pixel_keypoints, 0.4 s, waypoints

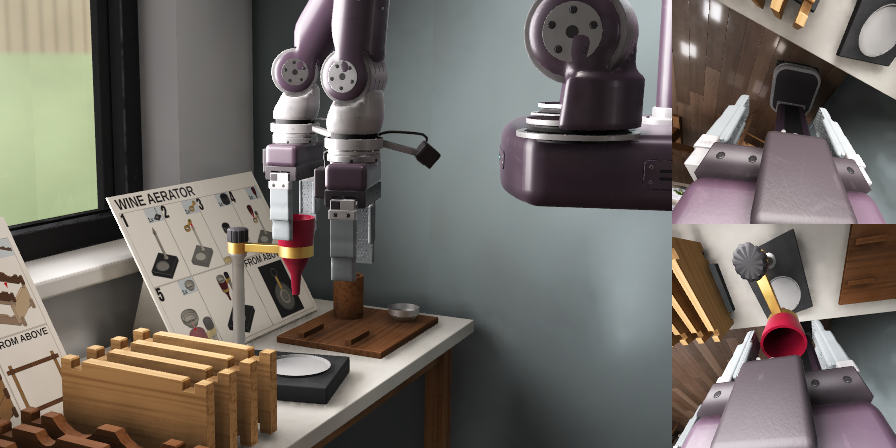R -58 4 1401, 0 99 17, 41 -16 90, 76. L 21 46 1169, 0 99 17, 24 -16 96, 94. Base. Camera 481, 0 -99 -17

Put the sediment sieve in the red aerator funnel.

R459361497445492497474477497 L517408500526541500506569500 B500500500
